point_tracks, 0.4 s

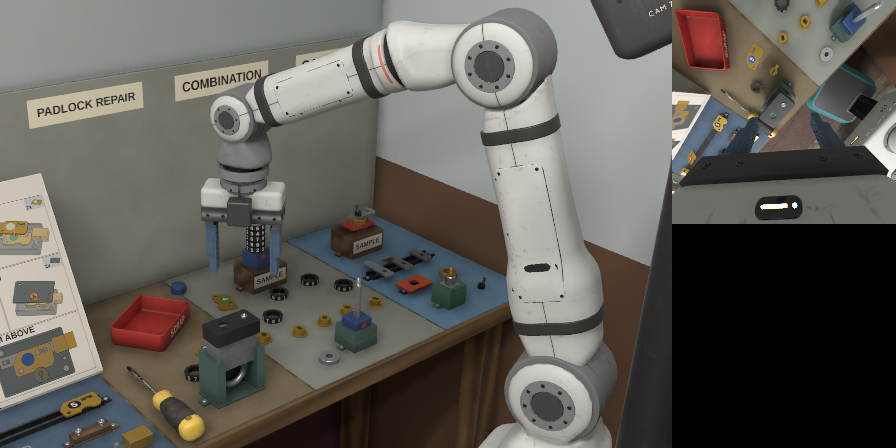R -131 57 1296, -3 91 41, 100 6 -5, 75. Base. Camera 792, 3 -91 -41
0: (242.6, 184.6, 1.248)
1: (210.5, 260.8, 1.299)
2: (276.4, 264.9, 1.294)
base: (0.000, 0.000, 0.000)

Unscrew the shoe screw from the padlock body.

0: (242.0, 188.6, 1.251)
1: (225.3, 264.0, 1.306)
2: (261.4, 269.5, 1.293)
